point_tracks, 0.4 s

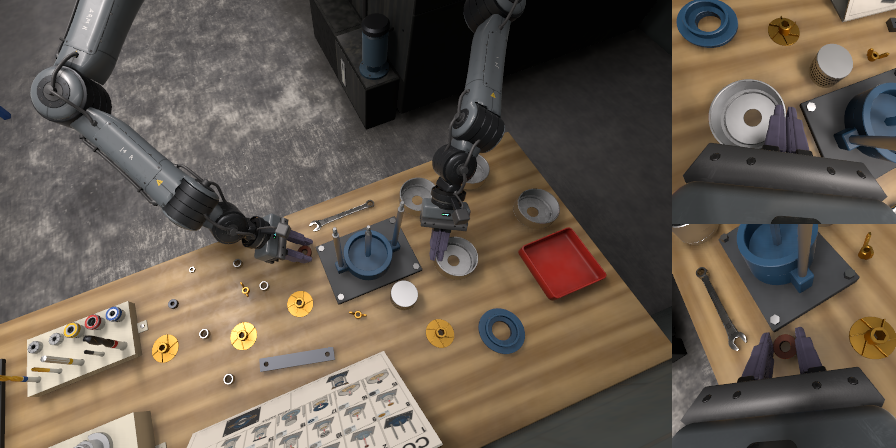R -73 63 855, 69 31 65, -2 91 -41, 33. L 227 67 818, -5 90 43, -99 -11 12, 5. Base. Camera 821, -7 -42 -90
0: (262.0, 234.6, 0.777)
1: (304.6, 239.2, 0.865)
2: (303.3, 260.1, 0.844)
10: (445.1, 203.5, 0.766)
11: (430.0, 251.8, 0.819)
12: (441.3, 253.1, 0.816)
base: (0.000, 0.000, 0.000)

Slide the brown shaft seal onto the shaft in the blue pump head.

0: (271.0, 212.3, 0.724)
1: (315.0, 232.1, 0.800)
2: (312.9, 240.3, 0.792)
10: (445.6, 188.1, 0.731)
11: (430.9, 239.9, 0.784)
12: (440.5, 241.0, 0.781)
